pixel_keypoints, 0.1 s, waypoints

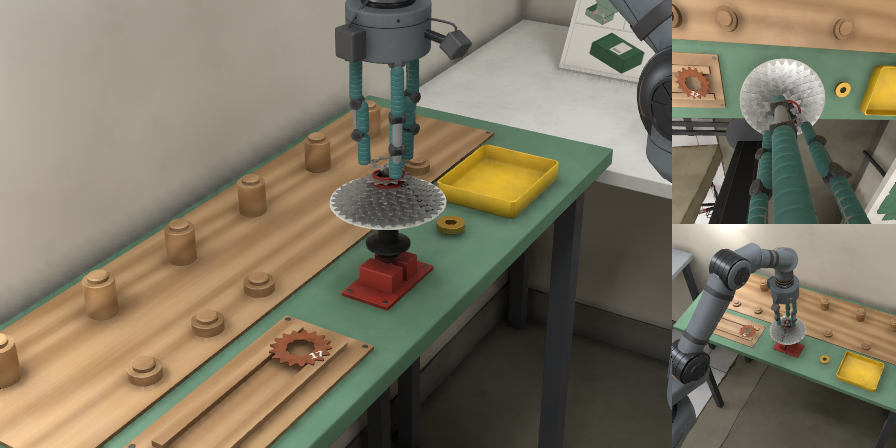R 66 -84 1387, 3 88 48, -21 -46 86, 47. Base. Camera 775, -3 -88 -48

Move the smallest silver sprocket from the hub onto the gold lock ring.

R564232511570383511557354508 B500500500
